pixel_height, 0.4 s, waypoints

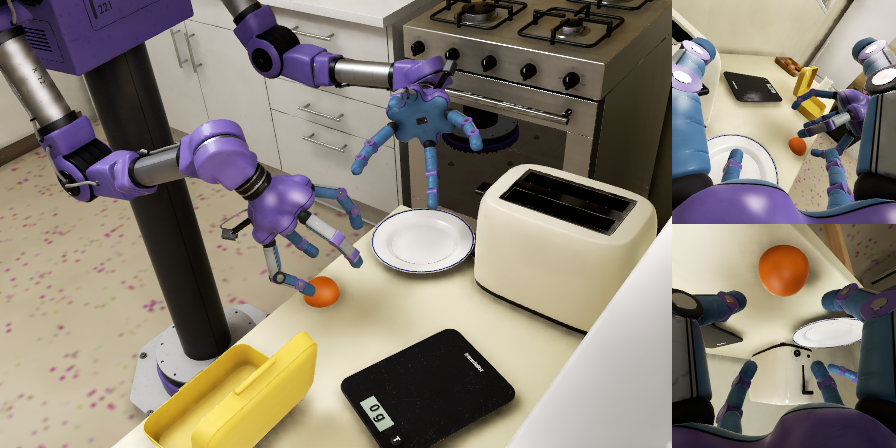R -90 739 901, 56 83 -2, 61 -39 69, 125, tips 0 -72 179, 72 0 179, 0 72 179, -72 0 179. L 71 628 1022, -20 8 -98, -27 -96 -2, 195, tips 0 110 179, 110 0 179, 0 -110 179, -110 0 179. Camera 832, -7 60 80, 99 11 0

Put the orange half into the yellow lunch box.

R331256089500500500490t500505500i495500500m500495500r505500500 L414154204500500500500
